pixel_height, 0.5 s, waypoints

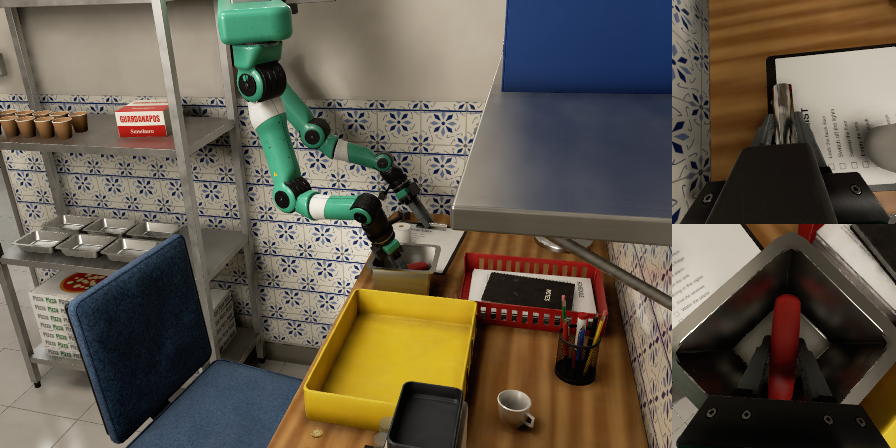R 144 811 1456, 41 89 19, 43 0 -90, 35. L 256 832 1842, 56 80 -23, -39 0 -92, 30. Base. Camera 854, -2 41 91, 100 5 0

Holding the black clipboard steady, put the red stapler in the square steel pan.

R405276039500500500519 L427221020500500500470 B500500500
